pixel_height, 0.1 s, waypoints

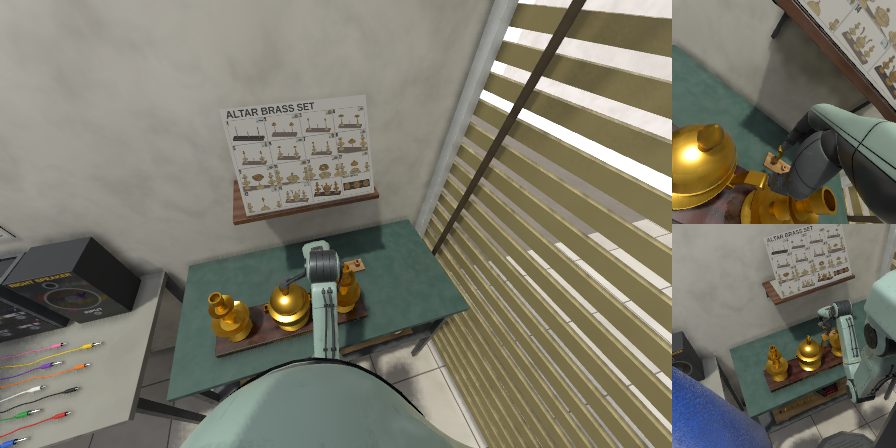R -65 675 430, 5 100 7, -23 -5 97, 26, tips 19 25 149, 20 87 150, 8 53 85, -13 48 77. Base. Head -12 46. Camera 936, 0 72 69, 100 0 0

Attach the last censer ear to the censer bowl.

R321257244503499484501t500499500i500500500m500499504r500500501 B500500500
